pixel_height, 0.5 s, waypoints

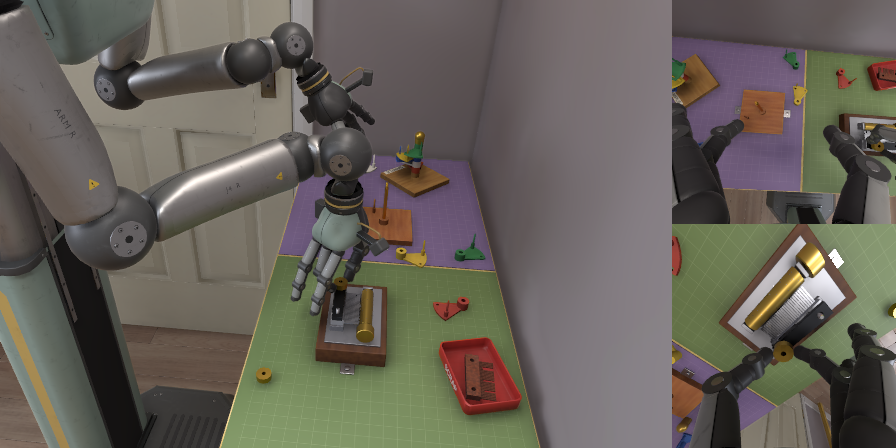R 24 583 696, 0 100 -1, -71 -1 -70, 23, tips 0 -22 144, 23 78 145, 0 19 146, -23 78 145. L 62 456 924, 57 82 -6, -9 -1 -100, 93, tips 0 56 145, 23 -102 129, 0 -55 146, -23 -102 129. Base. Camera 666, 2 56 83, 100 -3 0

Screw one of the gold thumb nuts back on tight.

R340279082501372500506t500497500i500518489m500504500r500515492 L361151210500500500501t500500500i500500501m500500500r500500501 B500500500
